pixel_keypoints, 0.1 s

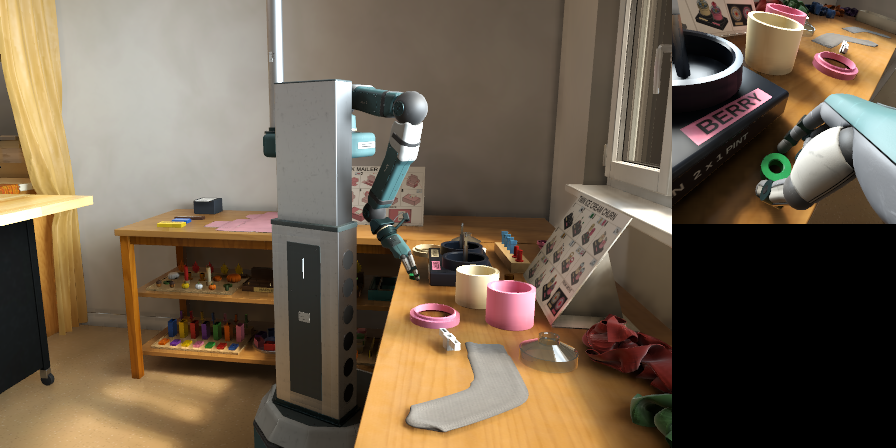R 242 154 1622, 46 86 21, 9 19 -98, 24, tips 15 20 124, 15 73 126, 6 43 74. Base. Camera 1224, -1 -98 -19

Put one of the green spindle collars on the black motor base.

R560523500575571497578575503t500503500i500495500m500500500 B500500500
